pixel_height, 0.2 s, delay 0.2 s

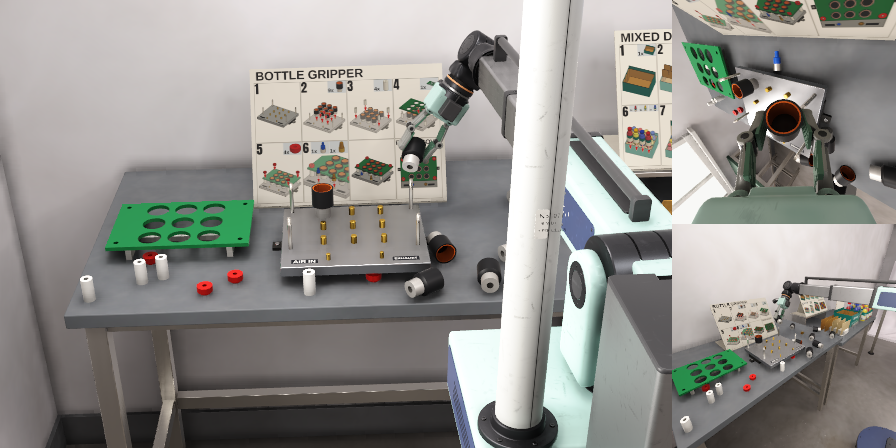R 138 758 1708, -56 82 -11, 82 57 5, 43. Camera 923, -1 48 88, 100 3 0

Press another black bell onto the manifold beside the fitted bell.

R386162145559468514489
